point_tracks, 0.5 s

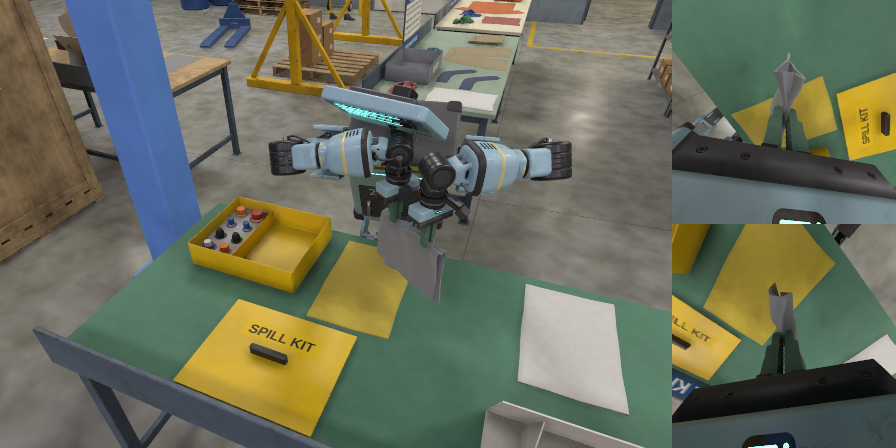R 166 -21 1236, 2 80 60, 85 -33 42, 5. L 236 45 1147, 1 81 59, -85 32 -42, 7. Base. Camera 996, -1 -81 -59
0: (396.8, 178.8, 1.164)
1: (390.6, 217.1, 1.231)
2: (397.6, 214.2, 1.241)
10: (431.2, 201.7, 1.075)
11: (421.7, 241.9, 1.141)
12: (429.6, 238.4, 1.152)
base: (0.000, 0.000, 0.000)

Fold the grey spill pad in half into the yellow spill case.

0: (396.7, 178.6, 1.164)
1: (390.5, 216.8, 1.231)
2: (397.2, 214.1, 1.241)
10: (431.0, 201.4, 1.076)
11: (421.9, 241.5, 1.142)
12: (429.2, 238.3, 1.152)
base: (0.000, 0.012, -0.317)
